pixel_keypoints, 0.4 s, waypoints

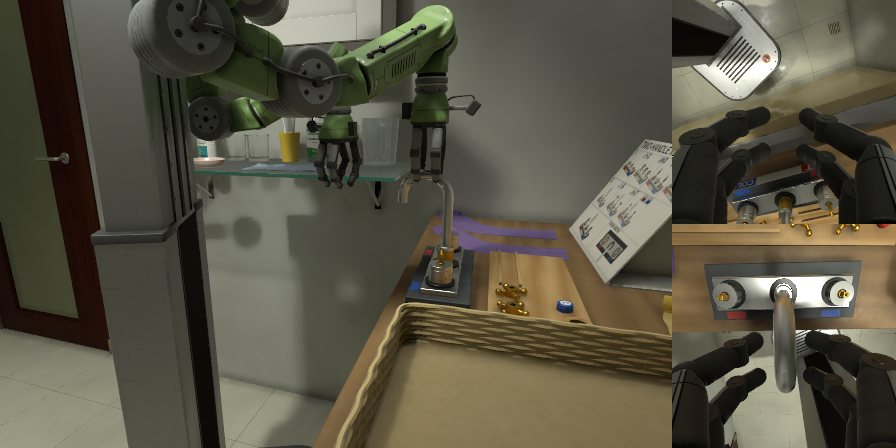R 180 -100 819, 2 97 25, -32 24 -91, 35, tips 18 -25 146, 18 26 146, -18 25 146, -18 -25 146. L 7 -101 974, 1 97 26, 64 -21 74, 24, tips 18 20 147, 18 -20 147, -18 -20 147, -18 20 147. Base. Camera 345, -1 -97 -26

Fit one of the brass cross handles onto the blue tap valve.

R594323498593414501589420495t500499500i500502500m500501500r500498500 L501356499509432502495437497t500500501i500500500m500500500r500500500 B500500500
